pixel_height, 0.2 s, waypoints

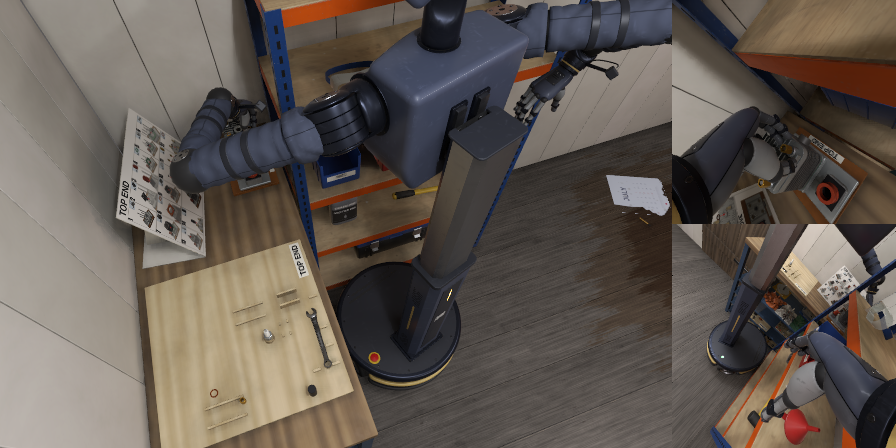R 569 893 964, 0 100 0, -88 0 -47, 96, tips 15 -12 123, 21 106 124, 4 106 125, -13 107 122, -28 104 102. L -309 949 997, 0 100 -1, -11 -1 -99, 29, tips 15 -25 124, 24 -69 125, 6 -69 125, -10 -41 66, -21 -39 60. Base. Camera 1135, -3 83 55, 100 4 0

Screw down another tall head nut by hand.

R538114242t500500500i500500500m500500500r500500500 L249128187501460500500t500500500i500499500m500500500r500500500l501500500 B500500500
